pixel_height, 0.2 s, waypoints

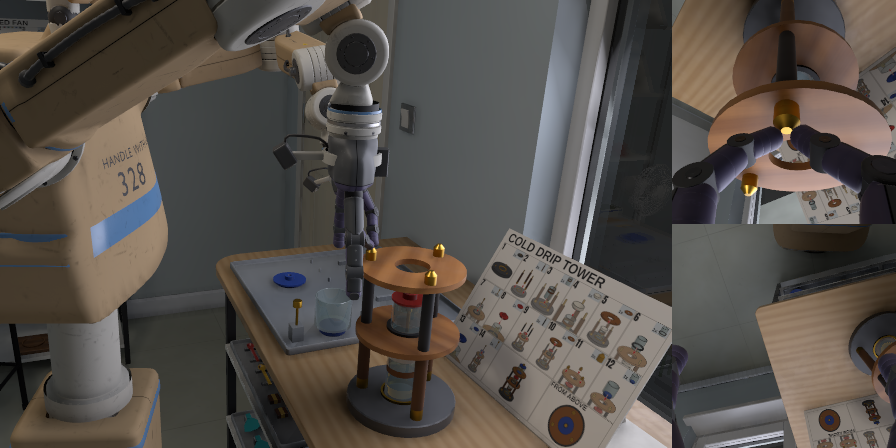R 25 277 678, 0 100 0, -10 0 100, 126, tips 0 -74 146, 0 74 147. L 77 375 1008, 36 91 -19, 39 3 92, 4, tips 0 13 145, 0 -8 145. Base. Camera 687, 2 33 95, 100 -5 0

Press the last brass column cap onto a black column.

R345258410i500500500 L369242308500500500496t500494498i500506497
